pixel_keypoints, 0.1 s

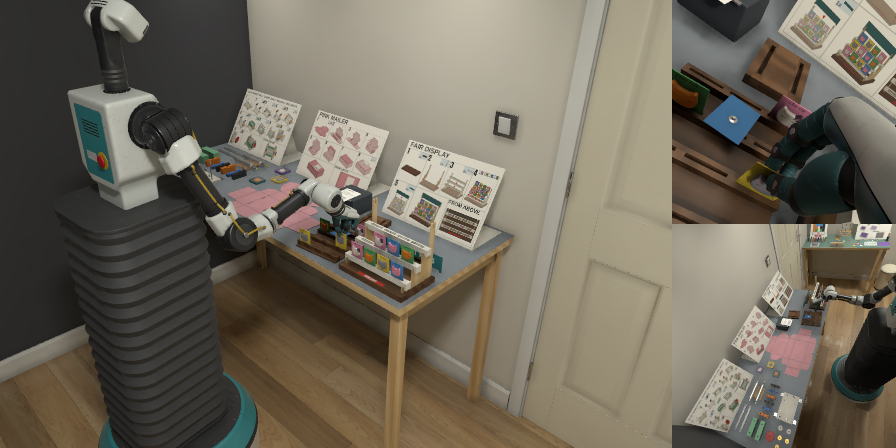R 17 28 1904, -7 81 58, 65 -40 64, 0, tips 15 41 124, 24 54 125, 6 53 126, -10 40 60, -21 40 54. Base. Camera 1798, 0 -88 -47

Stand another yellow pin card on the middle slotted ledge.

R507462497501509495507503499t500506498i500498499m499496498r499501499l501500500 B500500500
